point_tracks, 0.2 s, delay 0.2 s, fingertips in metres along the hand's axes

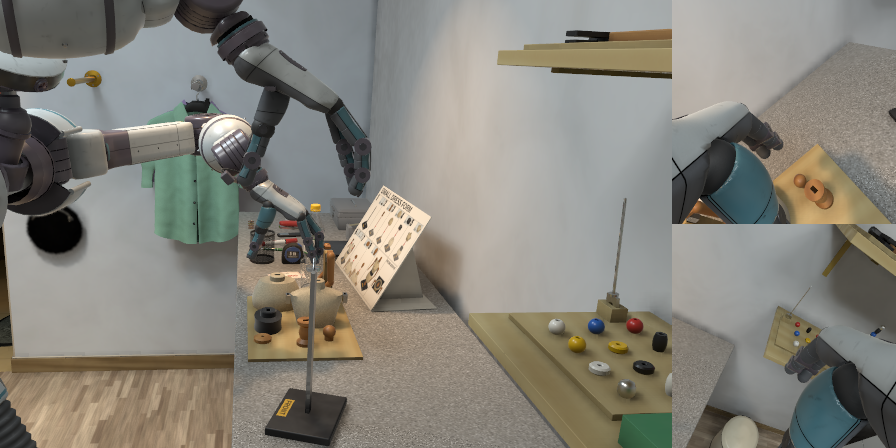R -46 -62 821, -5 97 26, 100 5 -2, 119, tips 21 -14 152, 30 130 154, 6 130 155. L -118 69 1427, -5 97 26, -100 -6 2, 119, tips 22 14 152, 30 -130 154, 6 -130 154. Base. Camera 660, 5 -97 -25
0: (302.9, 81.2, 0.790)
1: (246.8, 172.7, 0.823)
2: (353.2, 178.2, 0.820)
3 thumb: (0.021, -0.014, 0.152)
4 index: (0.030, 0.130, 0.154)
5 middle: (0.006, 0.130, 0.155)
10: (284.5, 201.7, 1.396)
11: (252.3, 251.5, 1.429)
12: (313.5, 255.2, 1.426)
13 thumb: (0.022, 0.014, 0.152)
14 index: (0.030, -0.130, 0.154)
15 middle: (0.006, -0.130, 0.154)
base: (0.000, 0.000, 0.000)

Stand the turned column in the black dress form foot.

0: (303.2, 80.1, 0.794)
1: (247.4, 171.4, 0.826)
2: (353.4, 176.7, 0.823)
10: (284.8, 201.5, 1.400)
11: (252.8, 251.2, 1.432)
12: (313.8, 254.8, 1.429)
base: (0.000, -0.017, -0.030)
